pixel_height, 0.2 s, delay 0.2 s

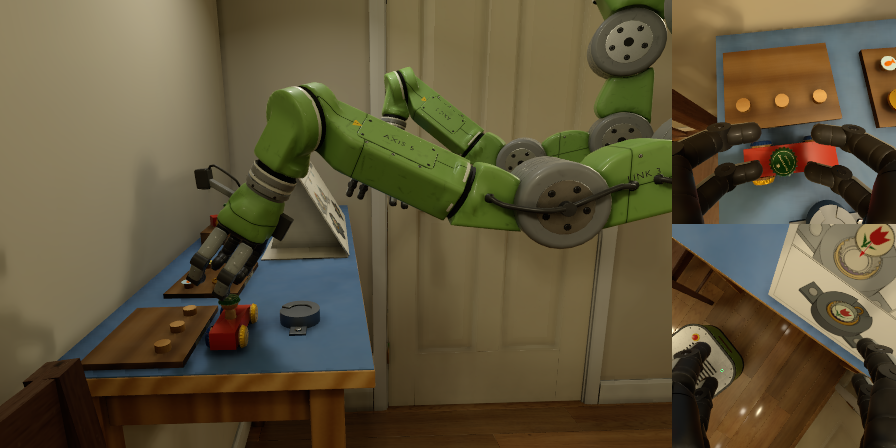R 87 169 994, -25 95 -16, -60 -2 80, 126, tips 18 -74 147, 18 74 147, -18 74 147, -18 -74 147. L -169 209 567, -52 85 7, 14 0 99, 39, tips 18 29 130, 18 -26 130, -18 -26 130, -18 26 130. Base. Camera 288, -1 23 97, 100 3 0

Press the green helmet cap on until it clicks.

R375196119t500500500i500500500r500500500 L220283079500500497481t500491500i500509500m500509500r500491500 B500500500
